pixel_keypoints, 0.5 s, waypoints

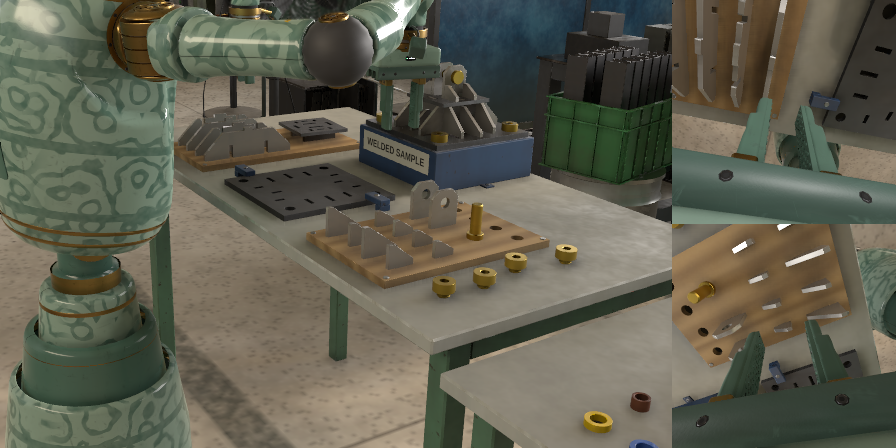R 106 -170 1392, -3 94 34, -93 10 -36, 39. L -199 -326 1873, -2 94 34, 54 30 -79, 24. Base. Camera 1376, 2 -94 -35

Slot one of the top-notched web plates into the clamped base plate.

R565257510567361515557369504 L403242545407322545400316544 B500500500
